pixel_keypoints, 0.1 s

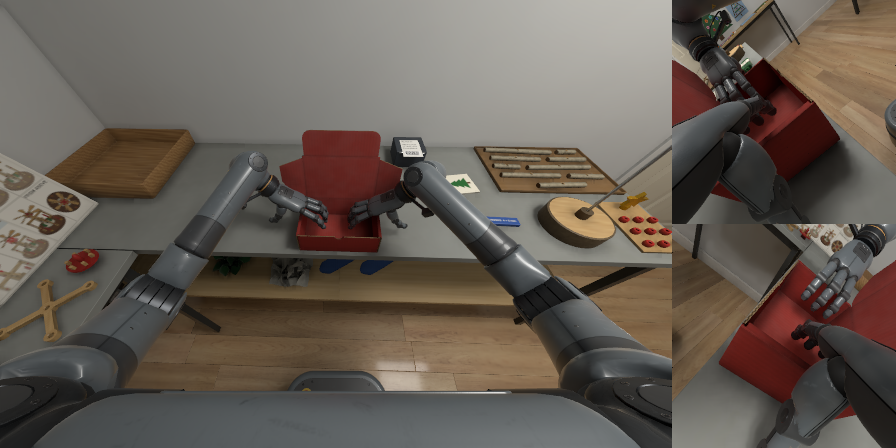R 129 9 708, 1 63 77, -100 -5 5, 96, tips 17 -36 107, 32 130 107, 6 131 108, -21 131 104. L -117 -1 700, 7 64 77, -99 -6 13, 96, tips 17 37 107, 32 -130 106, 6 -131 107, -20 -130 104. Base. Head 0 52. Camera 1370, 0 -62 -78

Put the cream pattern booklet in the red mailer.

R545461498t500498499i500500500m500500500r500500500 L453455498t500501500i500500500m500500500r500500500 B500500500 E500499
